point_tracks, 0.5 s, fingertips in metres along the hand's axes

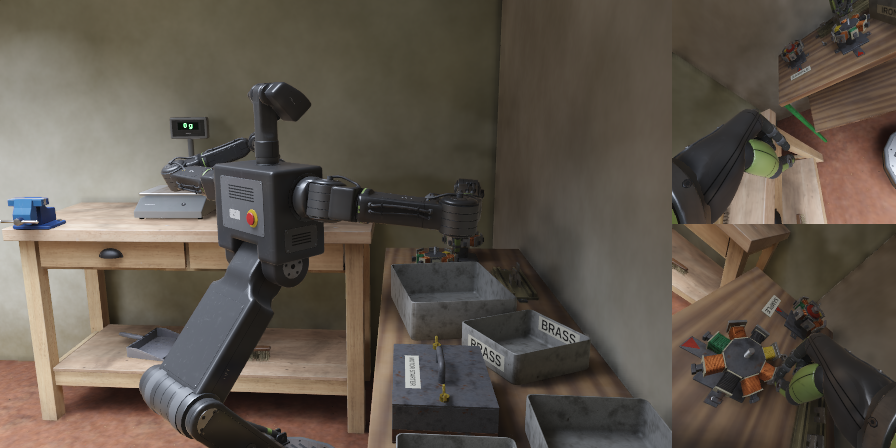R 365 75 1788, 2 98 22, 11 -22 97, 0, tips 15 38 122, 18 48 121, 7 44 71, -10 40 63, -21 40 56. L -154 -93 2055, 3 98 21, -98 7 -20, 0, tips 15 -36 124, 16 -58 125, 6 -43 75, -10 -40 66, -21 -39 59. Base. Camera 562, -2 -98 -21
0: (456.7, 208.9, 1.762)
1: (456.0, 248.7, 1.779)
2: (455.5, 247.0, 1.798)
3 thumb: (0.015, 0.038, 0.122)
4 index: (0.018, 0.048, 0.121)
5 middle: (0.007, 0.044, 0.071)
6 ring: (-0.010, 0.040, 0.063)
7 little: (-0.021, 0.040, 0.056)
10: (289.1, 161.7, 2.029)
11: (287.8, 196.4, 2.053)
12: (293.5, 196.1, 2.057)
13 thumb: (0.015, -0.036, 0.124)
14 index: (0.016, -0.058, 0.125)
15 middle: (0.006, -0.043, 0.075)
16 ring: (-0.010, -0.040, 0.066)
17 little: (-0.021, -0.039, 0.059)
base: (0.000, 0.000, 0.000)

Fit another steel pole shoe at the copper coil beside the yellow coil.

0: (456.9, 214.6, 1.769)
1: (455.8, 254.3, 1.784)
2: (455.2, 252.5, 1.804)
3 thumb: (0.016, 0.047, 0.120)
4 index: (0.018, 0.047, 0.121)
5 middle: (0.007, 0.044, 0.065)
6 ring: (-0.010, 0.041, 0.058)
7 little: (-0.021, 0.041, 0.053)
10: (289.7, 161.8, 2.030)
11: (288.3, 196.5, 2.054)
12: (294.0, 196.1, 2.058)
14 index: (0.016, -0.058, 0.126)
15 middle: (0.006, -0.044, 0.074)
